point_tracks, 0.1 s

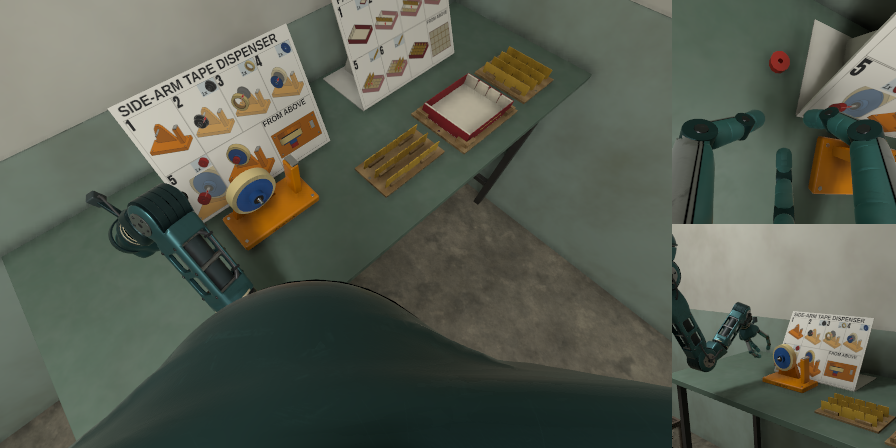R -355 8 687, -18 -2 98, 90 -42 15, 46, tips 0 -31 152, 27 16 152, -27 16 152. Base. Camera 706, 0 -48 -88
0: (142.4, 228.7, 0.569)
1: (149.9, 233.4, 0.682)
2: (180.8, 220.1, 0.692)
3: (0.000, -0.031, 0.152)
4: (0.027, 0.016, 0.152)
5: (-0.027, 0.016, 0.152)
base: (0.000, 0.000, 0.000)

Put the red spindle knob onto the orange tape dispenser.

0: (120.2, 217.6, 0.582)
1: (137.7, 229.2, 0.698)
2: (167.5, 216.2, 0.705)
4: (0.028, 0.016, 0.152)
